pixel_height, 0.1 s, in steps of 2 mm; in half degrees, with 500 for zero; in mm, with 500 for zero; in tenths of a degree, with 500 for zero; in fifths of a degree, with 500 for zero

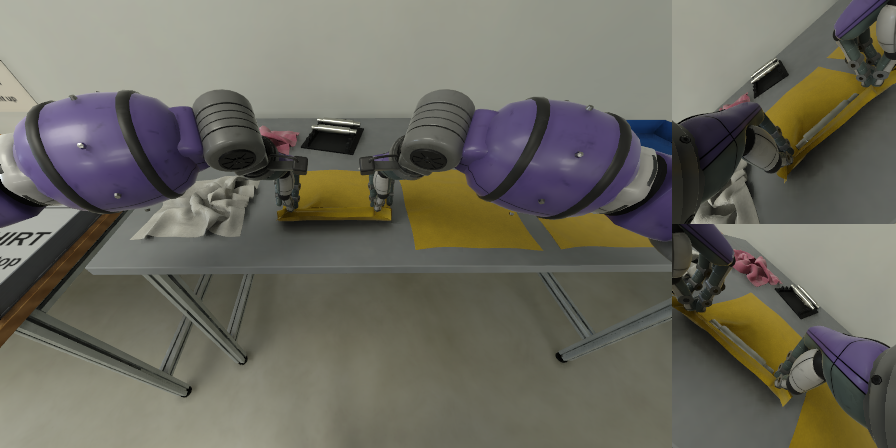R 84 322 372, 0 100 1, -18 -1 98, 0, tips 15 40 125, 21 50 126, 6 48 126, -12 47 122. L -91 323 372, 0 100 0, -17 0 -99, 0, tips 15 -40 124, 21 -49 125, 8 -49 125, -12 -47 122. Base. Head 0 46. Camera 1239, 0 72 70, 100 0 0

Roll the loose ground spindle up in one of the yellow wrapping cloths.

R376201459500500500501t504535481i498478489m499489493r500500500 L291201458500500500501t505468483i497520489m497509495r500500500 E500499
